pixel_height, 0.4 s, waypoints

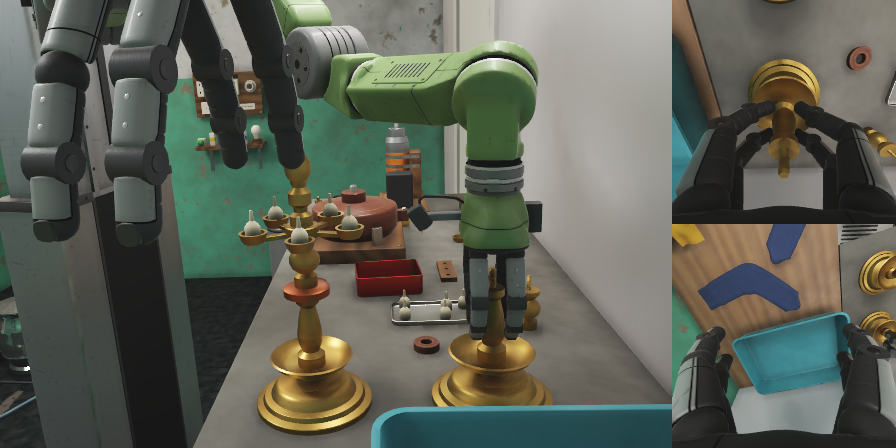R -70 49 288, 0 100 0, 31 0 95, 126, tips 18 -74 147, 18 74 147, -18 74 147, -18 -74 147. L 158 294 621, 0 100 0, 12 0 99, 20, tips 19 18 146, 18 -18 147, -18 -18 147, -18 18 147. Base. Camera 391, -2 27 96, 100 6 0

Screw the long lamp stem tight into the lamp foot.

R197169342 L491322094499398500495t500496500i500506500m500505500r500495500 B500500500
